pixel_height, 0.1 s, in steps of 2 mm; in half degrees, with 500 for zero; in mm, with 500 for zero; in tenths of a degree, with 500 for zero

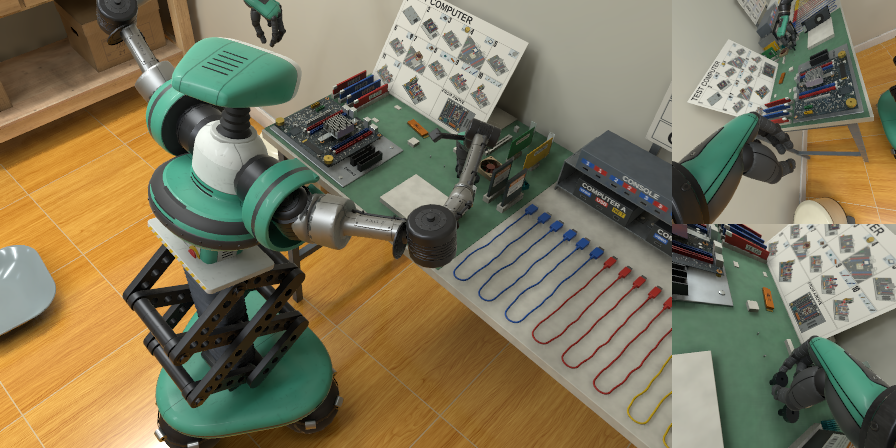R 312 1076 1177, 0 100 0, 7 0 100, 9, tips 15 29 125, 16 63 126, 6 44 68, -9 40 60, -21 40 54. L -199 939 1565, 1 100 1, -94 0 34, 13, tips 15 -33 125, 24 -61 126, 7 -61 126, -10 -41 66, -21 -39 59. Base. Camera 1964, -1 74 67, 100 1 0

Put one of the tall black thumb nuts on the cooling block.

R459162450500499500491t501511497i501489497m500500498r500500498l500500498 L267039512500500500501t500500500i500500500m500501500r500500500l500500500 B500500500
